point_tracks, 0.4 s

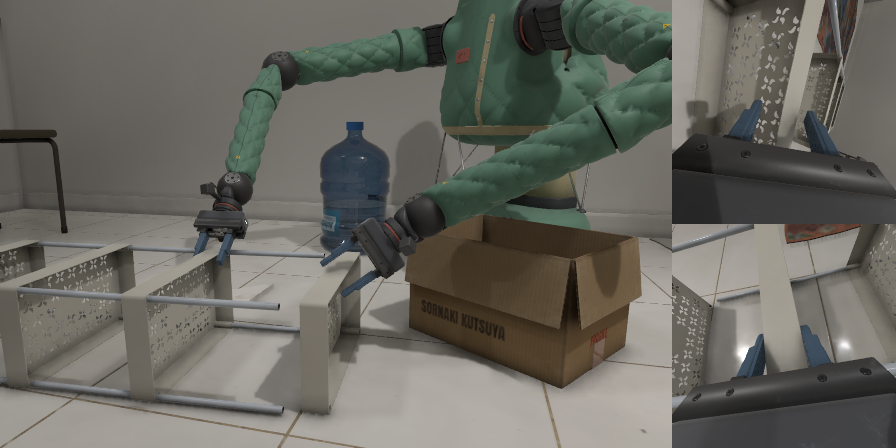R -280 76 1081, -15 77 -62, -98 -4 19, 46. L 1 100 938, -82 57 -8, -56 -82 -3, 60. Camera 461, -1 -98 -19
0: (223.7, 215.6, 1.155)
1: (221.8, 258.0, 1.075)
2: (194.1, 256.5, 1.088)
10: (386.7, 239.8, 0.948)
11: (323.9, 258.4, 0.937)
12: (347.4, 292.5, 0.940)

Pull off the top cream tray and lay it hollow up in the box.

0: (223.6, 215.5, 1.155)
1: (219.7, 257.8, 1.076)
2: (196.2, 256.5, 1.087)
10: (386.6, 240.5, 0.946)
11: (329.7, 267.7, 0.936)
12: (341.4, 284.7, 0.937)
